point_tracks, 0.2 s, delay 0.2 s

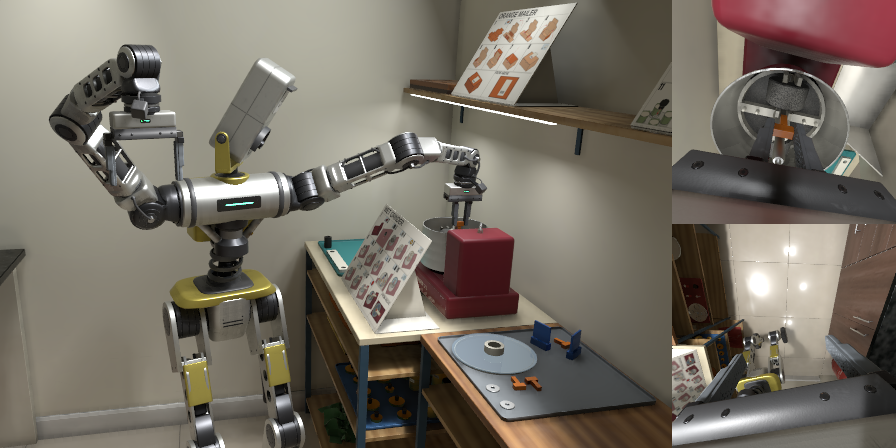R -358 -90 1139, -2 96 27, -89 11 -45, 110. L 394 -8 1910, -3 94 34, -98 4 -20, 27. Base. Camera 749, 2 -96 -27
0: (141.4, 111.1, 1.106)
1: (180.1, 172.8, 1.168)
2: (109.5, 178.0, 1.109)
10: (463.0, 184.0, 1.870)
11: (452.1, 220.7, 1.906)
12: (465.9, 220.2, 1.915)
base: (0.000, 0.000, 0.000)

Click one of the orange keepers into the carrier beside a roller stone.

0: (141.3, 111.1, 1.106)
1: (180.1, 172.8, 1.168)
2: (109.4, 178.0, 1.109)
10: (462.4, 191.7, 1.876)
11: (453.0, 228.0, 1.913)
12: (464.0, 227.5, 1.921)
